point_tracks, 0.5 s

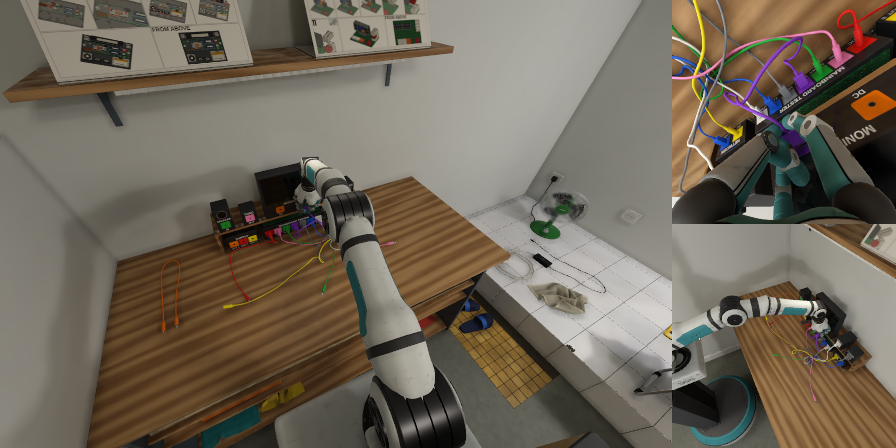R -126 -64 1119, -15 53 84, -39 -81 44, 35, tips 0 28 100, 10 -3 148, 19 18 147, -15 17 147, -9 -3 147. Base. Camera 866, 0 -73 -68
0: (307.4, 190.2, 1.018)
1: (307.7, 213.0, 1.107)
2: (303.4, 202.9, 1.131)
3: (0.000, 0.028, 0.100)
4: (0.010, -0.003, 0.148)
5: (0.019, 0.018, 0.147)
6: (-0.015, 0.017, 0.147)
7: (-0.009, -0.003, 0.147)
base: (0.000, 0.000, 0.000)

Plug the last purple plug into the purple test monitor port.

0: (306.7, 189.9, 1.020)
1: (306.5, 211.3, 1.112)
2: (303.4, 204.0, 1.129)
3: (0.000, 0.027, 0.100)
4: (0.003, 0.001, 0.144)
5: (0.016, 0.017, 0.146)
6: (-0.008, 0.015, 0.144)
7: (-0.007, -0.004, 0.145)
